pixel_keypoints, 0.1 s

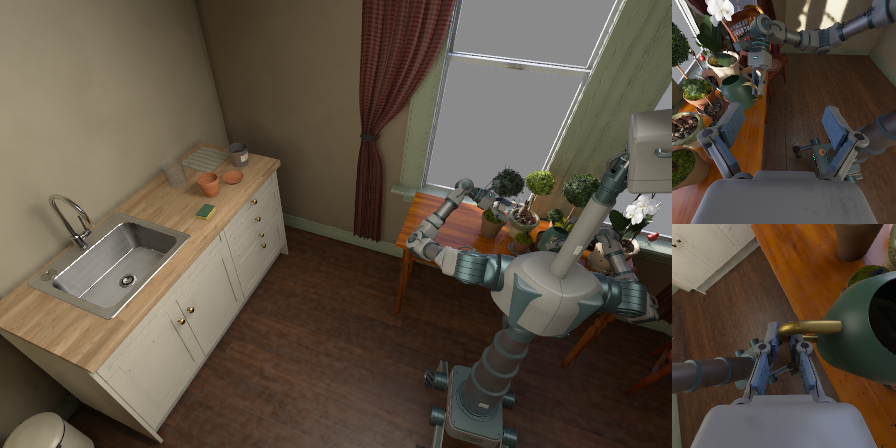R 985 97 1710, -67 23 71, 67 -22 71, 12. L 741 -50 1591, 86 50 -8, -42 62 -66, 96. Base. Camera 1515, -1 -73 -69

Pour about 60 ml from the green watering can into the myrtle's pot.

R741522499711530503712529497 L646460500 B500500500
